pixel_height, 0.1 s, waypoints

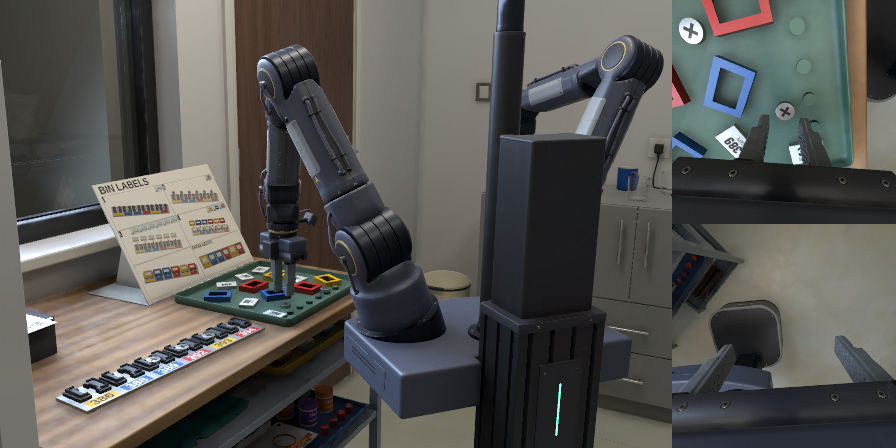R 434 300 1626, 0 100 0, 94 0 34, 110. L -115 474 1461, 0 100 0, 67 0 -74, 32. Base. Camera 523, 0 22 98, 100 0 0

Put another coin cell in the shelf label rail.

R515198223500500500500 L284289044500502500500 B501499499
